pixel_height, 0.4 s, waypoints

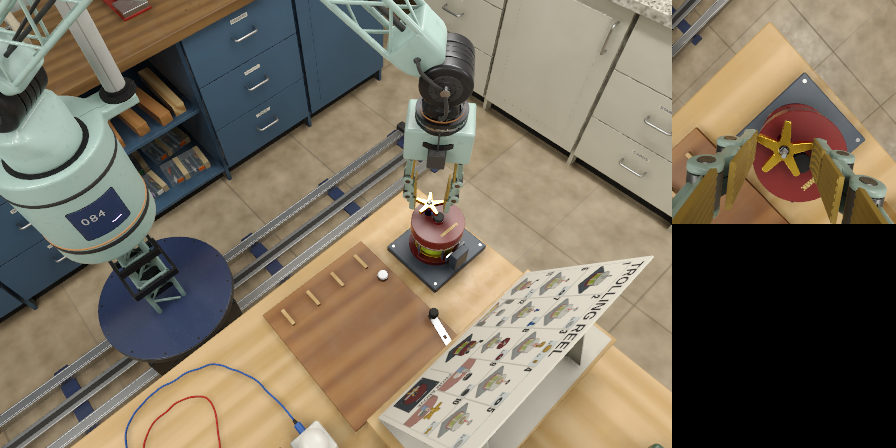R 137 887 638, 0 100 0, 98 -1 -18, 58. Camera 1056, -6 83 55, 100 7 0

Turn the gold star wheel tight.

R429198167500575500482
